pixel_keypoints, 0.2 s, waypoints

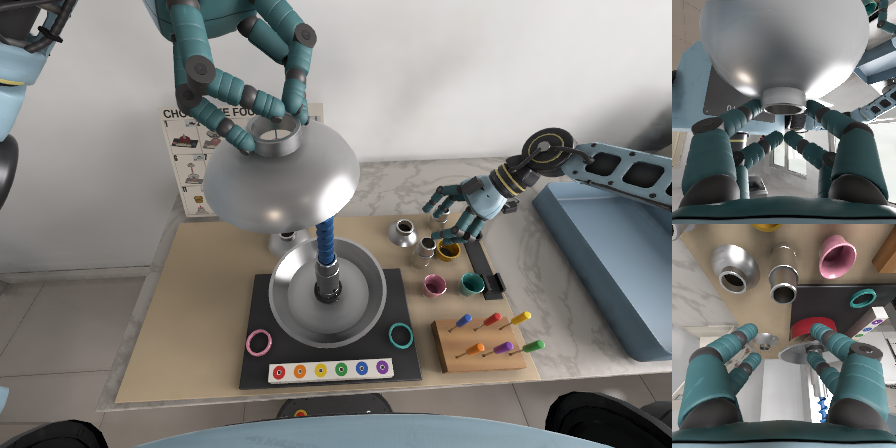R 218 -1 573, -57 50 65, 5 81 -59, 54, tips 19 -35 131, 19 35 131, -19 35 131, -19 -35 131. L -48 -88 218, 49 84 22, 75 -54 39, 40, tips 19 27 130, 19 -29 131, -19 -8 125, -19 8 126. Base. Head -3 54. Camera 643, 0 -59 -81

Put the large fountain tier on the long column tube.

R654449500596476503606521497i500500500m500500500r500500500 L403182676498353651464385684t500486496i500523494m500500500r500499500 B500500500 E499500
